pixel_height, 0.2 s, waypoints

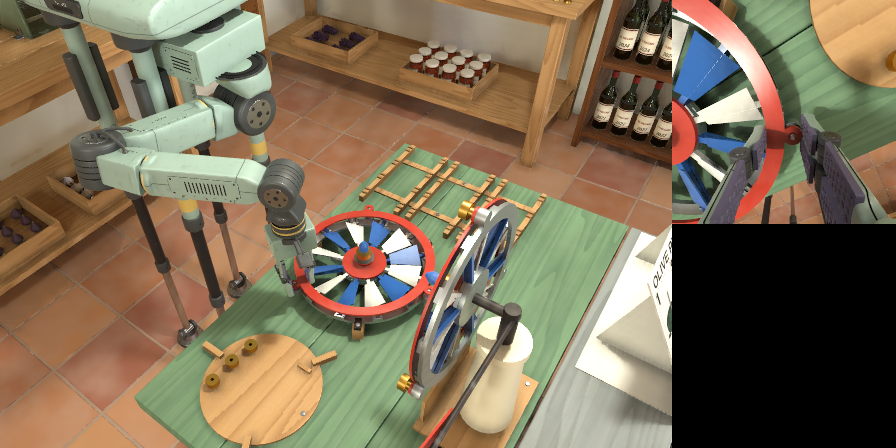R -116 842 727, 2 100 1, -92 2 -39, 35. Base. Camera 907, -3 69 72, 100 5 0

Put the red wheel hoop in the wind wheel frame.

R298280057499500501508 B500500500
